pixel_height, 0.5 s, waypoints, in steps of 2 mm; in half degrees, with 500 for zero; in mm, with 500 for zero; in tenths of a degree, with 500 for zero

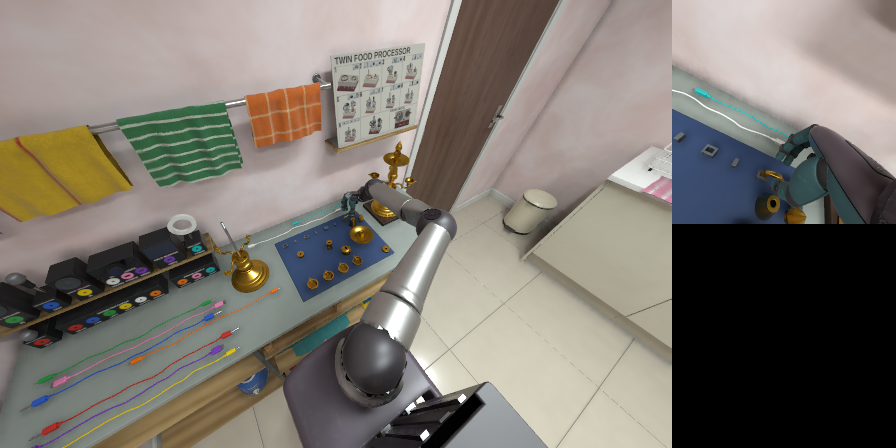R 55 759 780, -16 98 -8, -45 0 89, 25, tips 15 27 125, 24 66 126, 6 67 126, -10 40 66, -22 39 60. Base. Camera 1655, 0 74 68, 100 0 0

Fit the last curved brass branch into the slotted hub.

R347210447500501500501t500500500i500501500m500500500r500500500l500500500 B499500500
